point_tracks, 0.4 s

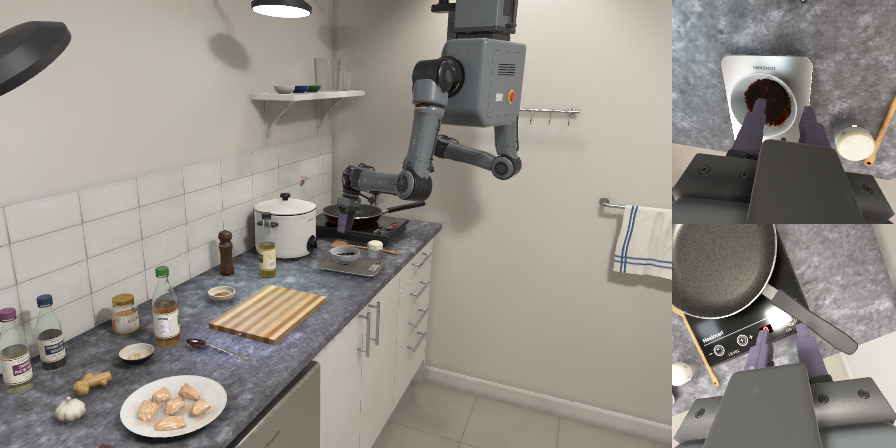R 306 -182 2332, -35 79 51, 63 -20 75, 30. L 33 18 2008, -18 97 17, 53 -5 85, 40. Base. Camera 708, 1 -96 -28
0: (415.1, 159.6, 2.272)
1: (400.5, 183.2, 2.314)
2: (406.4, 181.6, 2.351)
10: (349.4, 197.2, 1.987)
11: (347.6, 227.2, 2.033)
12: (339.5, 228.1, 1.982)
base: (0.000, 0.000, 0.000)

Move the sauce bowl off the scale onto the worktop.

0: (415.6, 153.9, 2.283)
1: (395.5, 172.3, 2.333)
2: (401.0, 170.8, 2.372)
10: (366.3, 206.4, 2.023)
11: (356.8, 235.9, 2.052)
12: (351.0, 233.6, 1.997)
